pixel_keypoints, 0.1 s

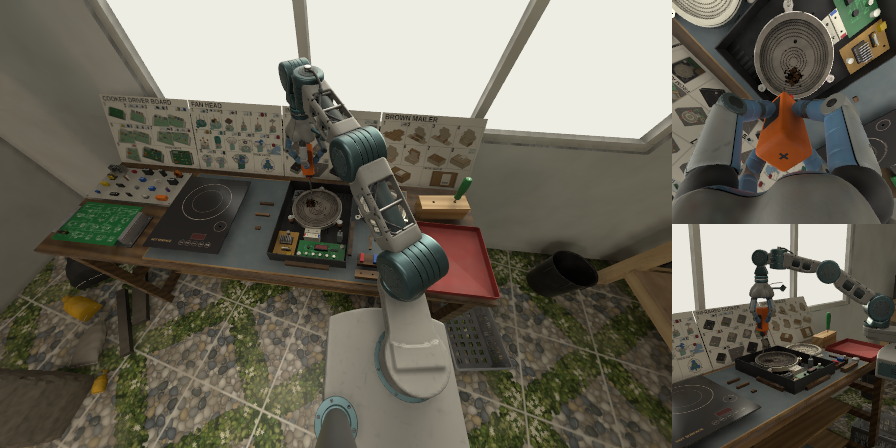R -102 -226 784, 0 58 82, -100 0 0, 35, tips 0 -28 156, 28 0 157, 0 26 157, -26 0 157. Base. Head 3 55. Camera 761, 0 -57 -82

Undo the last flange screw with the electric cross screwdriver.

R474346527483393524471393524t500527487i456497469m501457468r543497469 B500500500 E500499
